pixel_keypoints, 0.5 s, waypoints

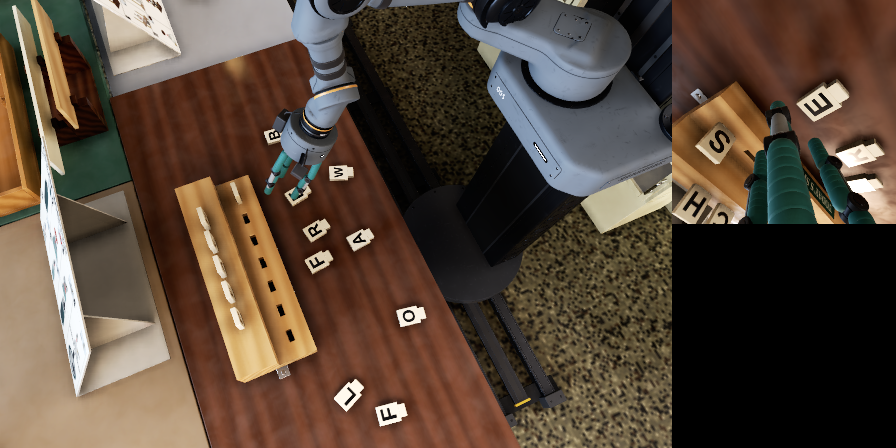R -120 -88 1049, -40 50 77, 76 -29 58, 54. Base. Camera 1013, 1 -37 -93

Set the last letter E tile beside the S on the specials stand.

R451414516442463546469439519
